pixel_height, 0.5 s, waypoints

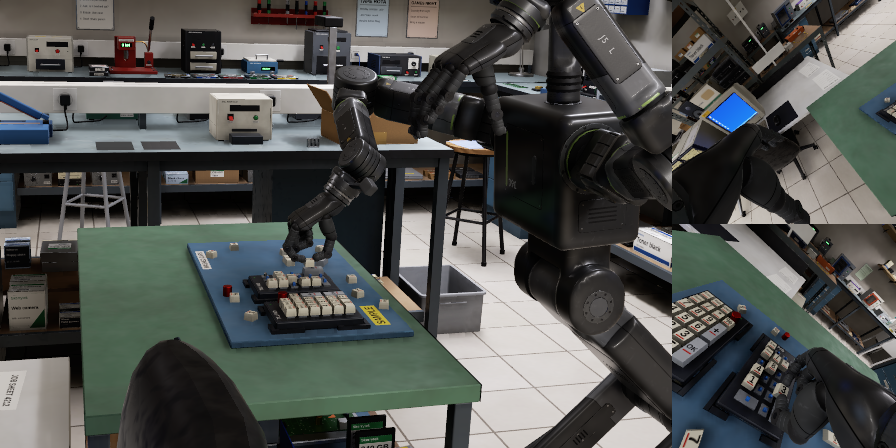R -33 528 1731, 0 100 0, -96 0 -28, 5, tips 18 32 106, 18 60 108, 7 45 62, -10 43 56, -22 42 51. L 168 178 1221, 0 100 0, 96 0 27, 96, tips 15 12 123, 21 -106 124, 4 -106 125, -13 -107 122, -28 -104 102. Base. Camera 589, 1 25 97, 100 -4 0

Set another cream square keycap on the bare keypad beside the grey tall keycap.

R309267053500501500495t500506497i501493497m500499501r500500500l501500500 L457125412500500500500 B500500500
